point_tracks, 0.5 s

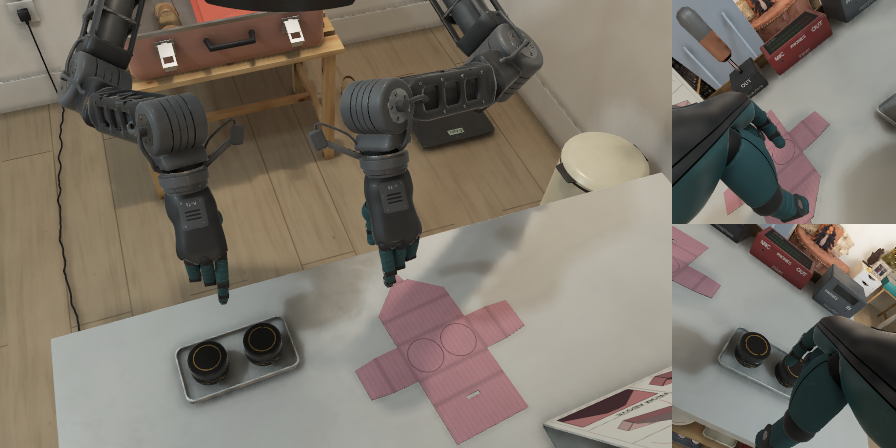R -171 66 923, -2 60 80, 27 77 -57, 53, tips 15 0 124, 16 93 125, 6 44 75, -10 40 66. L 65 50 919, -1 60 80, -27 -77 58, 40, tips 15 -9 125, 16 -84 125, 6 -44 74, -10 -40 66. Base. Camera 1723, 1 -61 -80
0: (203.7, 218.5, 0.827)
1: (211.7, 248.7, 0.944)
2: (220.2, 290.2, 0.902)
3: (0.015, 0.000, 0.124)
4: (0.016, 0.093, 0.125)
5: (0.006, 0.044, 0.075)
6: (-0.010, 0.040, 0.066)
10: (386.6, 205.4, 0.823)
11: (373.6, 241.2, 0.936)
12: (386.8, 274.7, 0.901)
13: (0.015, -0.009, 0.125)
14: (0.016, -0.084, 0.125)
15: (0.006, -0.044, 0.074)
16: (-0.010, -0.040, 0.066)
base: (0.000, 0.000, 0.000)

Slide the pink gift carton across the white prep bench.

0: (251.4, 277.9, 0.806)
1: (251.2, 303.2, 0.921)
2: (267.9, 346.1, 0.880)
10: (393.6, 286.3, 0.809)
11: (377.1, 314.5, 0.921)
12: (396.2, 349.1, 0.888)
14: (0.015, -0.084, 0.125)
